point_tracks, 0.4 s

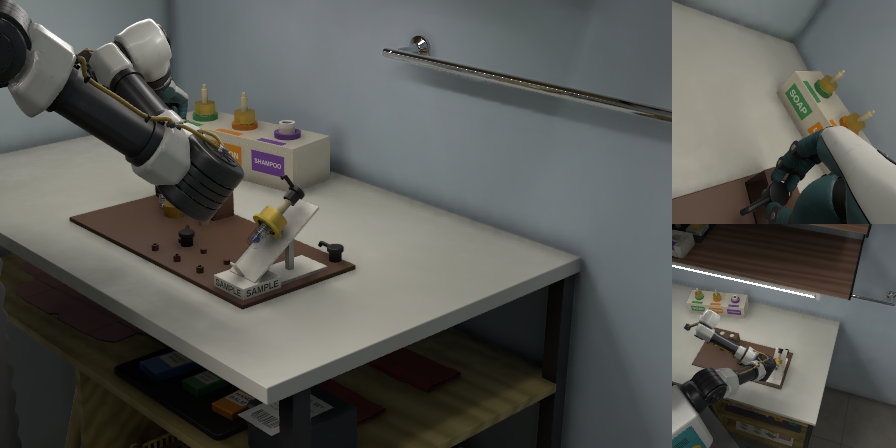R -312 -136 1938, -1 94 35, 7 -35 93, 17, tips 15 32 124, 24 64 125, 6 64 124, -10 41 57, -21 40 52. Base. Camera 1469, 0 -94 -35
0: (151.2, 76.5, 1.895)
1: (152.5, 147.6, 1.920)
2: (157.2, 141.5, 1.955)
3: (0.015, 0.032, 0.124)
4: (0.024, 0.064, 0.125)
5: (0.006, 0.064, 0.124)
6: (-0.010, 0.041, 0.057)
7: (-0.021, 0.040, 0.052)
base: (0.000, 0.000, 0.000)

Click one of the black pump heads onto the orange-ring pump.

0: (184.8, 45.1, 1.956)
1: (186.5, 113.4, 1.988)
2: (188.6, 110.1, 2.009)
3: (0.017, 0.048, 0.118)
4: (0.022, 0.056, 0.122)
5: (0.006, 0.057, 0.122)
6: (-0.010, 0.042, 0.056)
7: (-0.021, 0.041, 0.052)
